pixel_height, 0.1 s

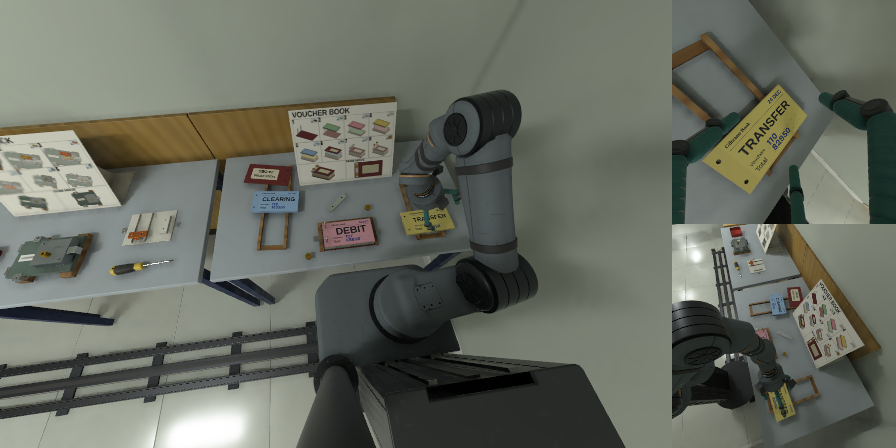R 377 715 436, 56 82 10, 81 -57 12, 128. Base. Camera 807, 0 88 47, 100 0 0

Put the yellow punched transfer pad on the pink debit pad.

R437209093501500495500 B500500500
